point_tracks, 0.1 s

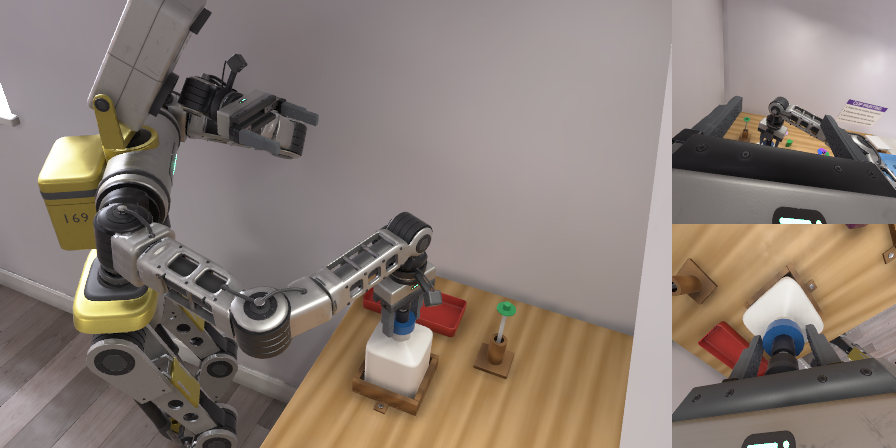R 123 182 1154, 0 79 61, -77 39 -50, 59. L -74 -158 1052, 86 36 -36, -50 50 -70, 110. Base. Camera 1020, 0 -79 -61
0: (404.8, 272.5, 1.080)
1: (415.4, 310.0, 1.174)
2: (385.1, 330.0, 1.134)
10: (235.7, 110.0, 1.094)
11: (270.1, 146.7, 1.006)
12: (312.1, 116.5, 1.097)
base: (0.000, 0.000, 0.000)

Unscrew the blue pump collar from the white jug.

0: (404.7, 272.0, 1.081)
1: (419.8, 314.4, 1.165)
2: (380.8, 324.5, 1.145)
10: (235.8, 110.0, 1.094)
11: (270.1, 146.7, 1.006)
12: (312.2, 116.5, 1.097)
